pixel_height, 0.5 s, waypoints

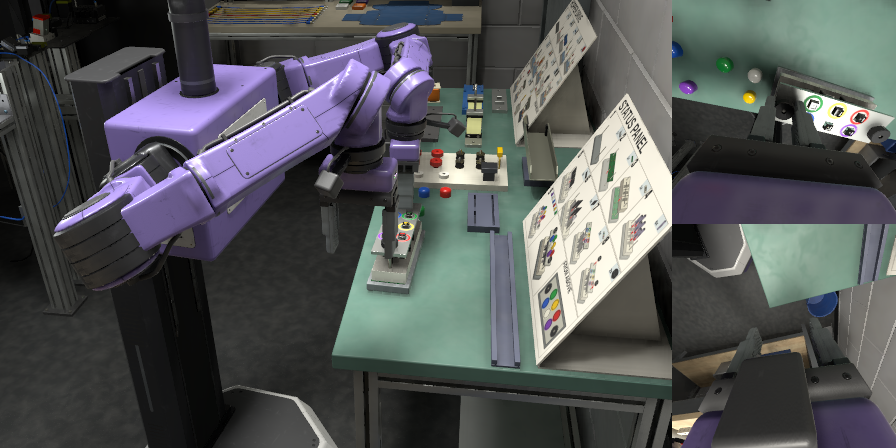R 13 491 816, 0 100 0, 97 0 -25, 70. L 101 581 1121, 0 100 0, -14 0 -99, 26. Camera 672, -2 49 87, 100 4 0

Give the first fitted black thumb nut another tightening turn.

R360242182 L404196092500544500490
